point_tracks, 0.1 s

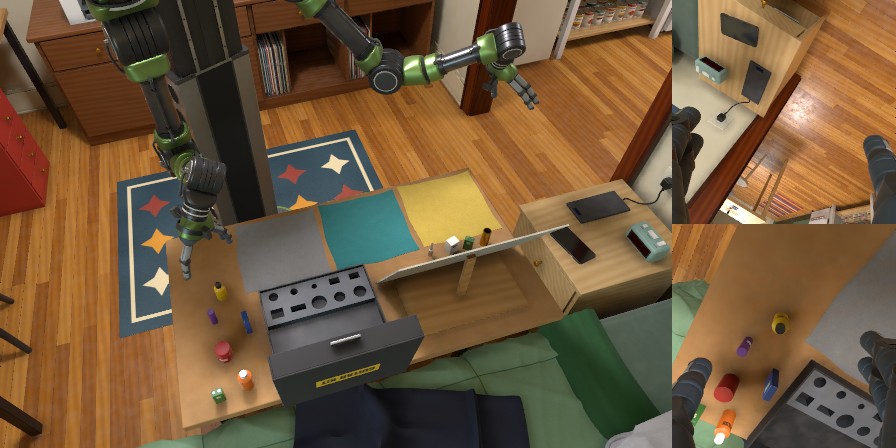R -324 78 1263, 3 63 78, 57 -65 50, 121, tips 0 -69 147, 12 69 148, -12 69 148. L 541 -386 1546, 51 58 64, -53 -37 76, 126, tips 0 75 145, 12 -74 147, -12 -74 147. Base. Camera 1198, -4 -63 -77
0: (193.8, 224.1, 1.170)
1: (185.4, 273.9, 1.228)
2: (225.0, 235.5, 1.299)
3: (0.000, -0.069, 0.147)
4: (0.012, 0.069, 0.148)
5: (-0.012, 0.069, 0.148)
10: (499.9, 66.8, 1.469)
11: (493.3, 92.8, 1.601)
12: (531.4, 101.6, 1.490)
13: (0.000, 0.075, 0.145)
14: (0.012, -0.074, 0.147)
15: (-0.012, -0.074, 0.147)
base: (0.000, 0.000, 0.000)

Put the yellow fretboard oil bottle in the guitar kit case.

0: (196.2, 227.4, 1.179)
1: (191.2, 277.3, 1.235)
2: (223.8, 237.9, 1.309)
3: (0.000, -0.068, 0.146)
4: (0.012, 0.066, 0.146)
5: (-0.012, 0.066, 0.146)
10: (499.9, 66.8, 1.469)
11: (493.4, 92.9, 1.601)
12: (531.5, 101.6, 1.490)
